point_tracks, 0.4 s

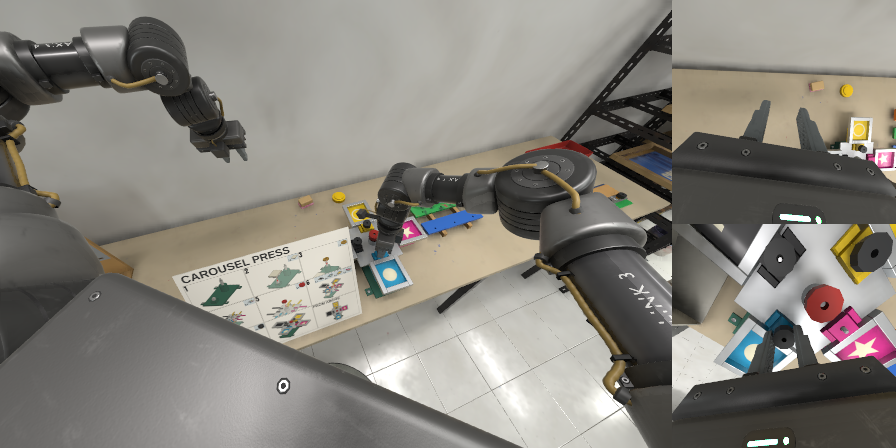R 148 84 726, 0 62 79, 28 -76 59, 27. L -281 -188 626, -4 20 98, 99 -13 6, 38. Base. Head 20 52. Camera 728, 0 -62 -78
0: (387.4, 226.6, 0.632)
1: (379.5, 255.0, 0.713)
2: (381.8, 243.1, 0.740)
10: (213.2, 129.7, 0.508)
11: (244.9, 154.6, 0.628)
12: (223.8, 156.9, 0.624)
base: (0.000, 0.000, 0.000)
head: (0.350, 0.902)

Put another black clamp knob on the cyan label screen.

0: (387.6, 227.3, 0.633)
1: (378.3, 250.8, 0.725)
2: (383.4, 248.4, 0.730)
10: (213.4, 129.6, 0.508)
11: (245.1, 154.6, 0.627)
12: (224.0, 156.9, 0.624)
head: (0.348, 0.902)
